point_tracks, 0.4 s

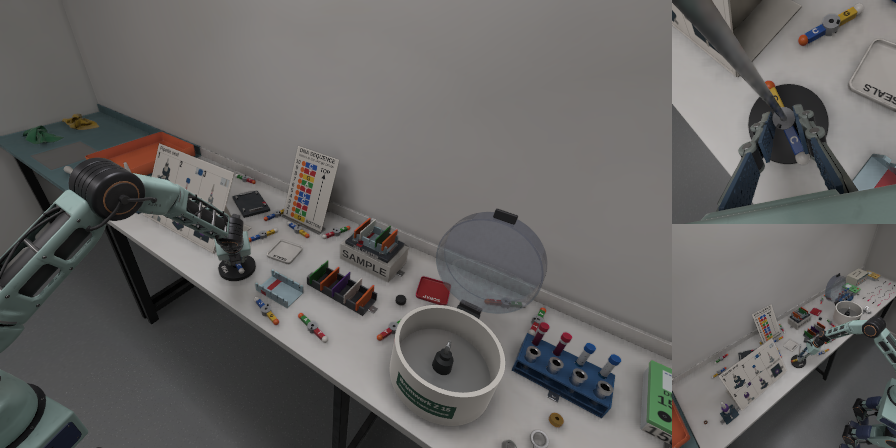R -336 117 1221, -20 34 92, 95 -18 27, 28. Base. Camera 1687, 2 -81 -58
0: (232.6, 248.0, 1.111)
1: (227.2, 259.5, 1.214)
2: (242.0, 256.5, 1.227)
base: (0.000, 0.000, 0.000)

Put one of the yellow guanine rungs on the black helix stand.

0: (232.7, 248.3, 1.110)
1: (224.4, 260.4, 1.211)
2: (244.7, 256.3, 1.229)
